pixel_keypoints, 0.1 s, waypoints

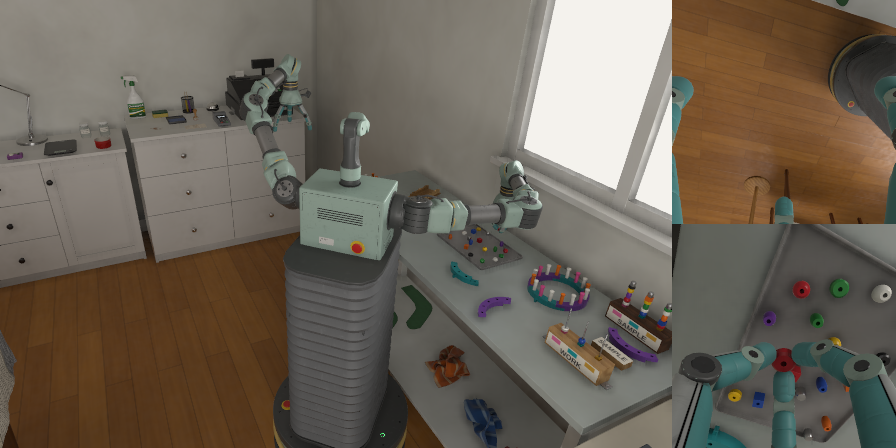R 651 15 1947, -1 87 49, -94 16 -30, 16, tips 0 -16 146, 14 8 146, -14 8 146. L -186 -414 2058, -2 87 49, 94 18 -29, 142, tips 0 82 147, 71 -41 147, -71 -41 147. Base. Camera 1044, 2 -87 -49

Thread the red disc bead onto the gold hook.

R682468467678509466674509469t500502500i497498498m503498498 L454308500473354500437347500 B500500501
